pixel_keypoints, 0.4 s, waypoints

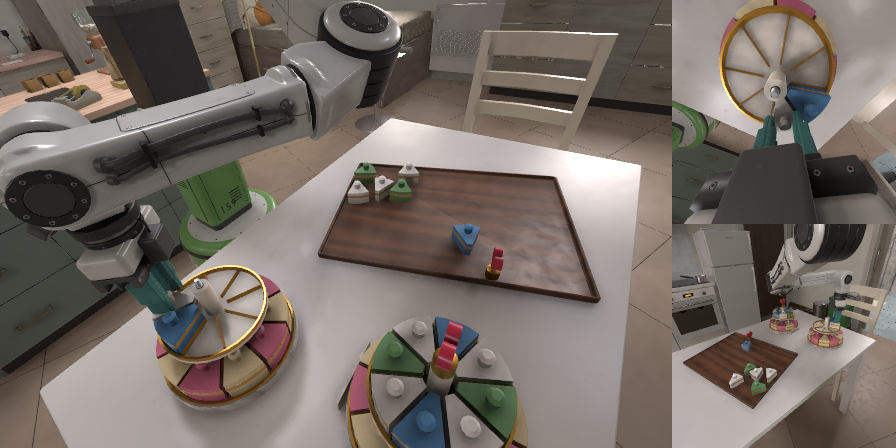R -239 99 433, 10 74 66, 10 66 -75, 26. Base. Camera 484, -10 -74 -66

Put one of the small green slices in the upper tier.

R274455435331545449320583445 B500500500
